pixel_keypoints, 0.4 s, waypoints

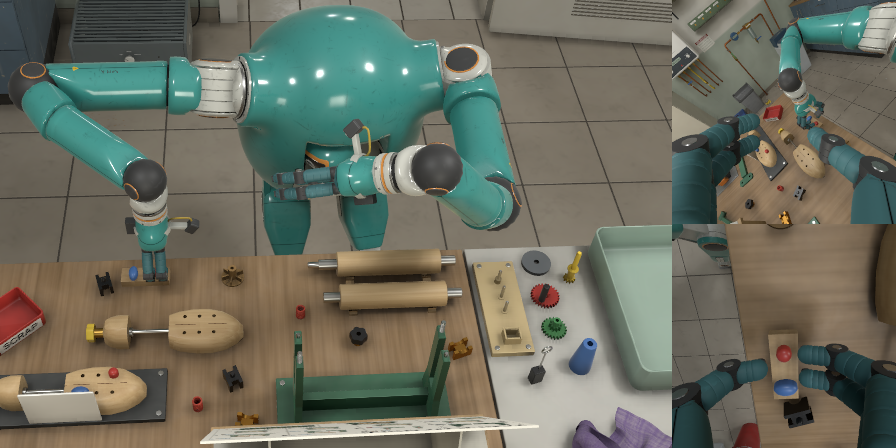R -334 77 1698, -5 64 76, 8 76 -64, 25, tips 0 -23 129, 12 20 130, -12 20 130. L -65 -64 1374, -89 6 46, 44 -19 88, 46, tips 0 32 145, 12 -31 147, -12 -31 146. Base. Camera 1408, 5 -64 -77

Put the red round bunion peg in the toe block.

R317512512324555512322588510t500500501i500501500m500501501 L527427500466432499447441501t500500500i500499500m500500500 B500500500
